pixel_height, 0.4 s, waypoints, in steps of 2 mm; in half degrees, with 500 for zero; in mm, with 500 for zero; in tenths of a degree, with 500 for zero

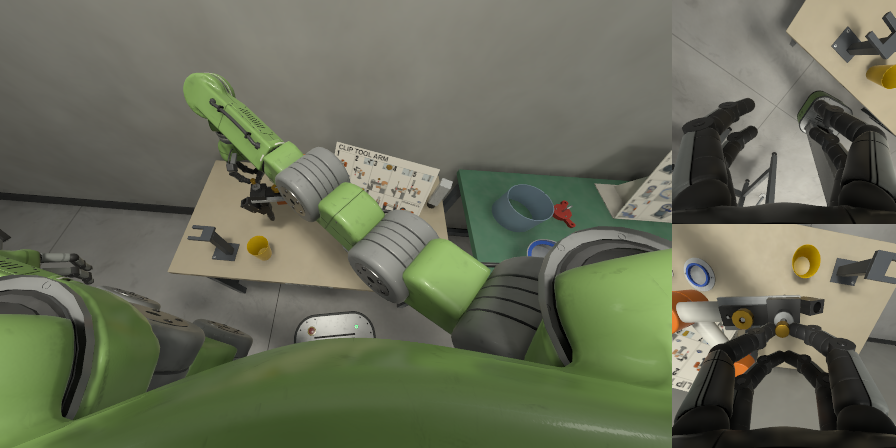R -253 544 444, 1 100 0, -100 1 -9, 10, tips 19 -14 146, 18 12 146, -18 5 146, -18 -6 146. L -630 532 115, 0 100 0, 85 0 52, 65, tips 18 40 146, 18 -40 146, -18 -40 146, -18 40 146. Base. Camera 1651, 0 89 45, 100 0 0

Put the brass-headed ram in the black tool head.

R254178544500500500490t500511495i500484493m500485492r500515492 L066282560500500500501t500500500i500500500m500499500r500501500 B500500500
